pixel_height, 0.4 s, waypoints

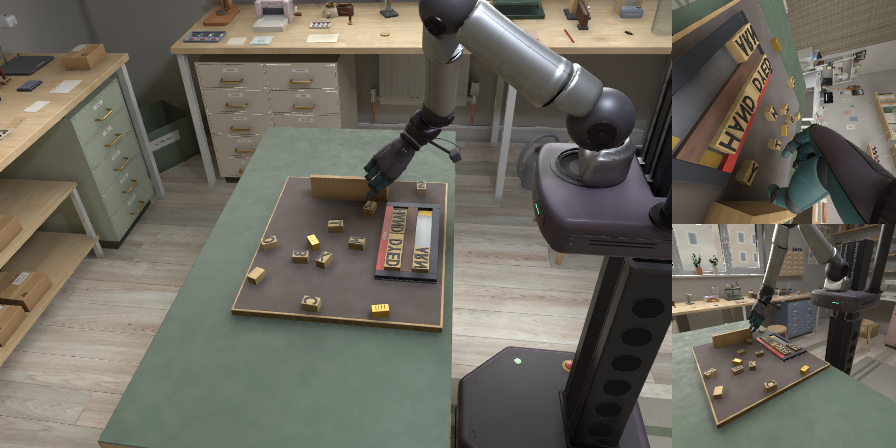R 41 796 1151, -54 79 28, -47 -1 -88, 27, tips 15 17 124, 15 76 125, 6 44 74, -10 40 66, -21 39 60. Base. Camera 901, -4 62 79, 100 7 0

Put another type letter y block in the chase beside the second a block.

R372196070502491504499t500500500i500500500m500500500r500500500l501500500 B500500500
